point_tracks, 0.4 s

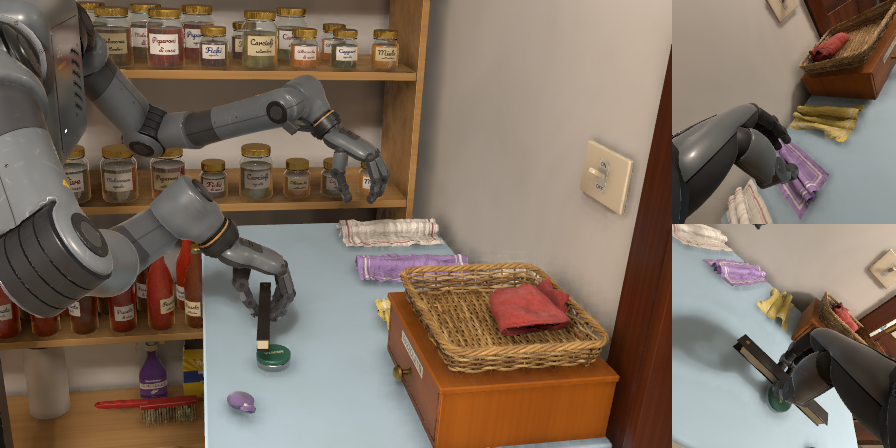R -116 134 1160, 4 93 37, 98 -11 19, 12, tips 17 33 123, 25 62 124, 6 61 124, -14 59 121. L 46 -57 1396, 9 95 31, -95 -1 31, 32, tips 17 -22 123, 26 -71 125, 6 -71 124, -15 -71 121. Base. Camera 630, 4 -93 -36
0: (257.5, 237.7, 1.116)
1: (253.2, 307.3, 1.157)
2: (273.0, 304.6, 1.163)
3: (0.017, 0.033, 0.123)
4: (0.025, 0.062, 0.124)
5: (0.006, 0.061, 0.124)
6: (-0.014, 0.059, 0.121)
10: (353.6, 133.3, 1.358)
11: (346.1, 194.0, 1.404)
12: (371.6, 193.9, 1.388)
13: (0.017, -0.022, 0.123)
14: (0.026, -0.071, 0.125)
15: (0.006, -0.071, 0.124)
16: (-0.015, -0.071, 0.121)
base: (0.000, 0.000, 0.000)

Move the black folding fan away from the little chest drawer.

0: (235.4, 240.5, 1.122)
1: (235.7, 309.0, 1.165)
2: (248.0, 307.4, 1.168)
3: (0.018, 0.044, 0.120)
4: (0.024, 0.056, 0.122)
5: (0.006, 0.058, 0.123)
6: (-0.014, 0.056, 0.120)
10: (353.4, 133.2, 1.358)
11: (346.0, 193.9, 1.403)
12: (371.4, 193.8, 1.387)
15: (0.006, -0.071, 0.125)
16: (-0.015, -0.072, 0.121)
